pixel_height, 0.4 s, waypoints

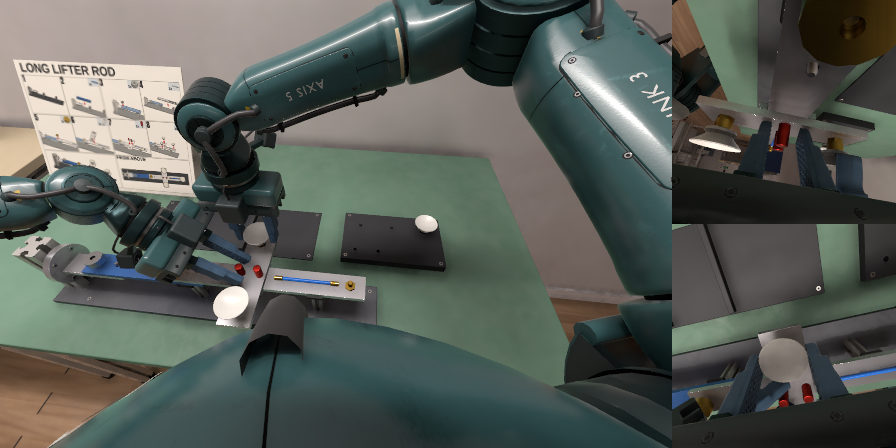R -135 349 273, 0 100 0, 99 0 -11, 47. L -158 366 216, 72 70 -7, 10 0 99, 28. Base. Head -10 50. Camera 485, 0 77 64, 100 0 0

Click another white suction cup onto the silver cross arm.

R256232137499500500516 L238271109500500502500 B500500500
